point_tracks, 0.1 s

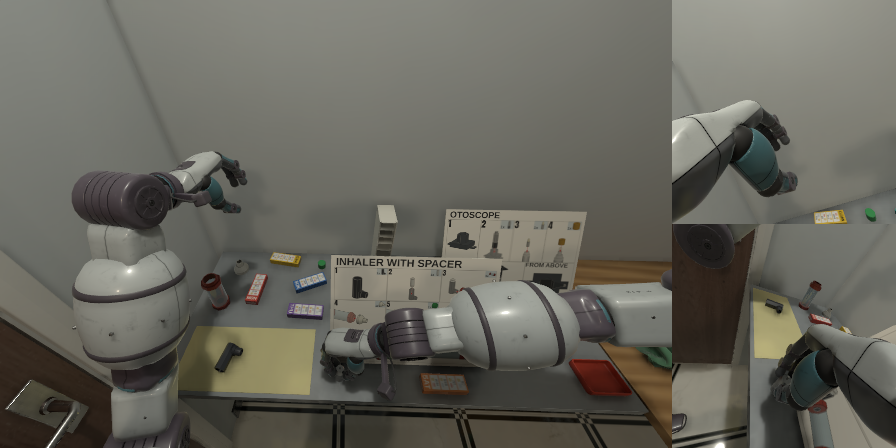R 11 362 639, -7 82 56, -87 -33 37, 13, tips 21 41 153, 34 73 154, 9 74 155. L -238 -72 609, 24 33 91, 7 93 -36, 50, tips 21 -22 153, 34 -93 154, 9 -93 154. Base. Camera 737, 0 -76 -65
0: (343.8, 341.7, 0.571)
1: (345.3, 372.5, 0.633)
2: (333.8, 365.3, 0.645)
3: (0.021, 0.041, 0.153)
4: (0.034, 0.073, 0.154)
5: (0.009, 0.074, 0.155)
10: (197.5, 165.4, 0.500)
11: (233.5, 206.0, 0.597)
12: (235.6, 179.5, 0.622)
13: (0.021, -0.022, 0.153)
14: (0.034, -0.093, 0.154)
15: (0.009, -0.093, 0.154)
base: (0.000, 0.000, 0.000)

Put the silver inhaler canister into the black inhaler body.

0: (343.8, 341.7, 0.571)
1: (343.0, 371.1, 0.635)
2: (335.9, 366.7, 0.643)
3: (0.022, 0.050, 0.151)
4: (0.033, 0.068, 0.153)
5: (0.008, 0.067, 0.152)
10: (197.5, 165.4, 0.500)
11: (233.5, 205.9, 0.597)
12: (235.5, 179.5, 0.622)
14: (0.034, -0.093, 0.155)
